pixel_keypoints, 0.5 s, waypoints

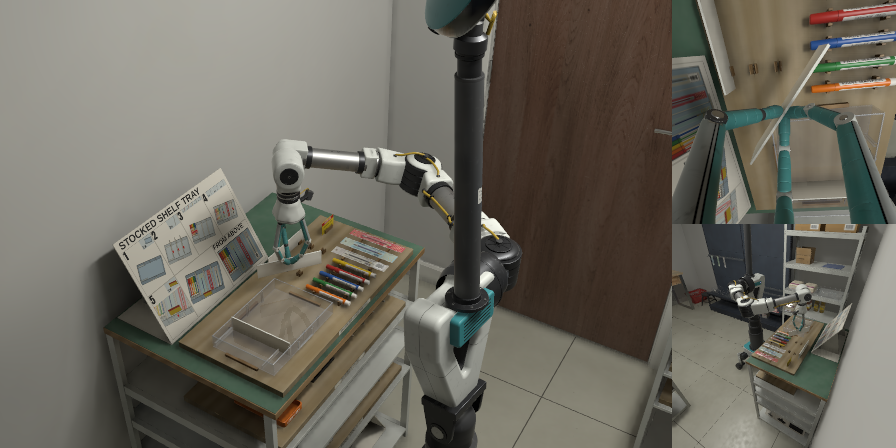R -125 96 2220, -2 80 60, 37 56 -74, 0, tips 0 -8 199, 4 4 199, -5 4 199. Base. Camera 1491, 0 -81 -59

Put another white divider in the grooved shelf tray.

R440543445443593449439603446t500510496i488491494m511493495 B500500500
